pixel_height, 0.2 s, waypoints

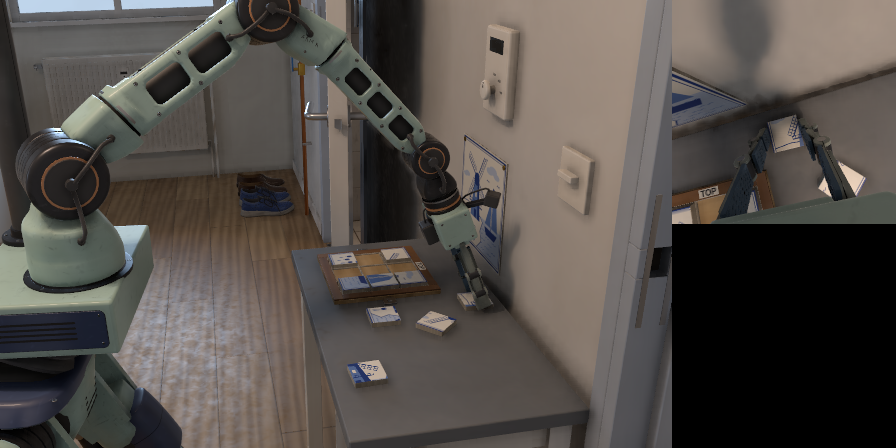R 241 601 1145, 36 93 7, 15 2 -99, 51. Base. Camera 631, -1 38 93, 100 2 0

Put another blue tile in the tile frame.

R474282042500500500490 B500500500
